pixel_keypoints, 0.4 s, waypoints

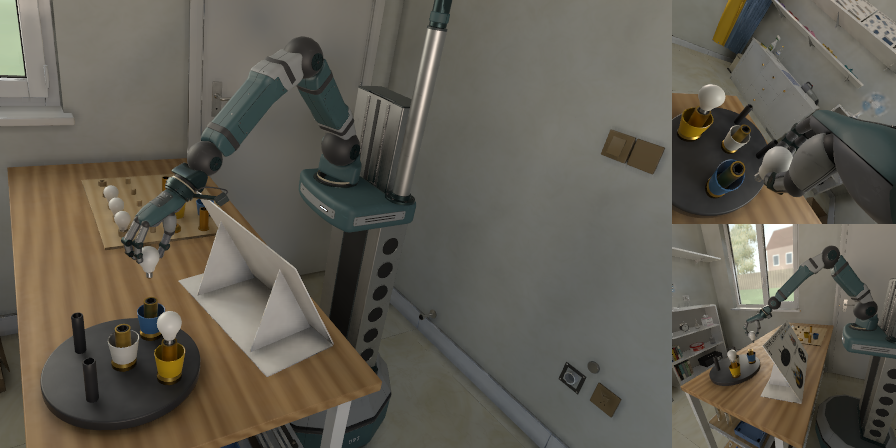R -394 64 1060, -27 92 29, -56 9 -82, 36, tips 15 20 124, 21 72 126, 4 71 125. Base. Camera 796, 14 -88 -44

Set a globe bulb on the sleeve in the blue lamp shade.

R326475480325554474308558484t501512497i500491498m500496499 B500500500
